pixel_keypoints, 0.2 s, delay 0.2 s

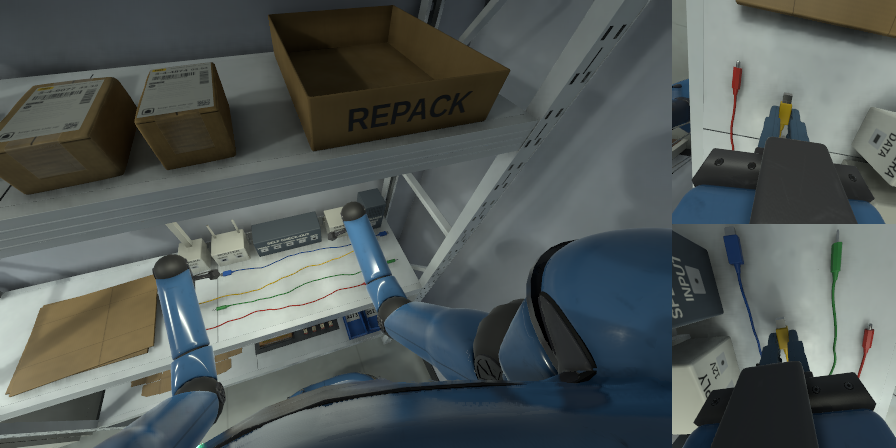R 94 88 929, 19 54 82, 37 74 -56, 15. L -466 261 790, -20 65 73, -34 -75 57, 15. Base. Camera 828, 0 -61 -79

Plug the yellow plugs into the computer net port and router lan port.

R517523413518542422522547433 L354593444364610454362620463 B500500500
